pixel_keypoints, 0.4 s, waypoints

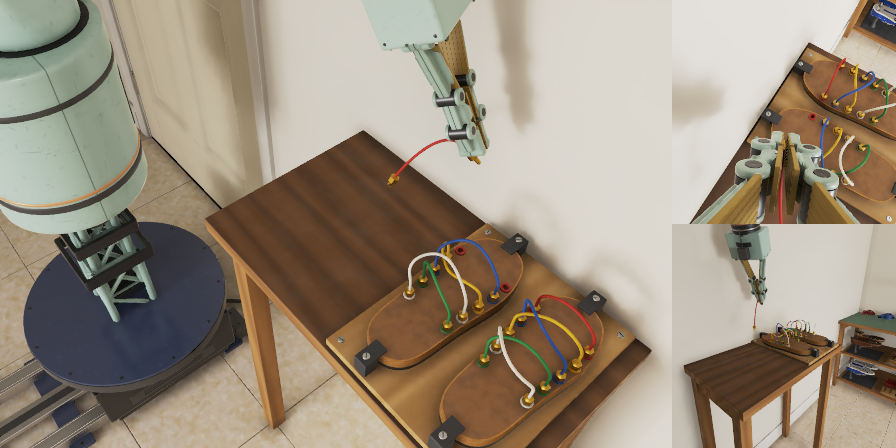R 172 -110 797, 39 73 56, -45 68 -57, 3. Base. Camera 760, 0 -66 -75

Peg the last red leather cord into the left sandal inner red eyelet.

R643293520653410523644420531 B500500500
